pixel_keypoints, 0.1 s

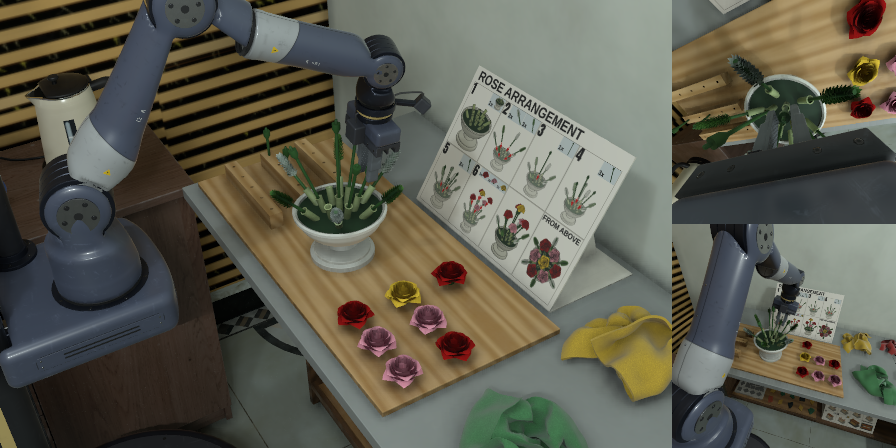R 57 -96 1542, -6 74 67, 47 61 -64, 20. Base. Camera 1841, -6 -81 -58

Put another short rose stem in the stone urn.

R540320492527392495541416491 B500500500
